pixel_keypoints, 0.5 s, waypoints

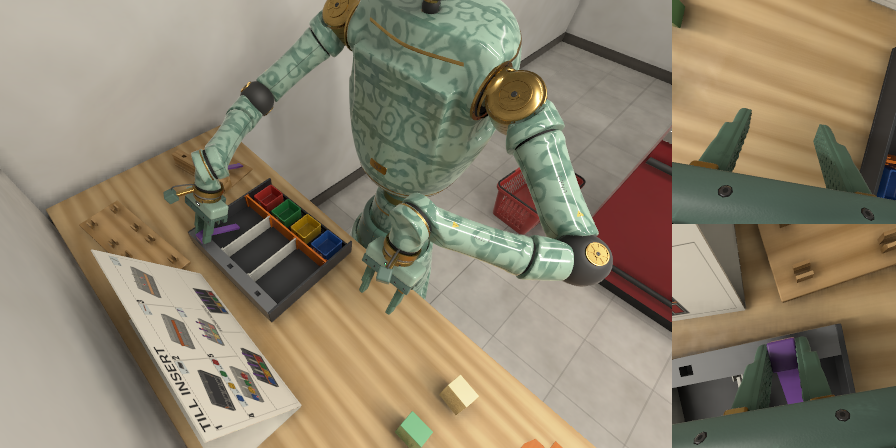R -341 28 959, -28 78 56, -72 -56 41, 23. L 87 151 777, -25 77 59, -73 -55 41, 60. Base. Camera 857, 2 -61 -79

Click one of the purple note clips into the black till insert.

R373466515371525519366519509 L560545500
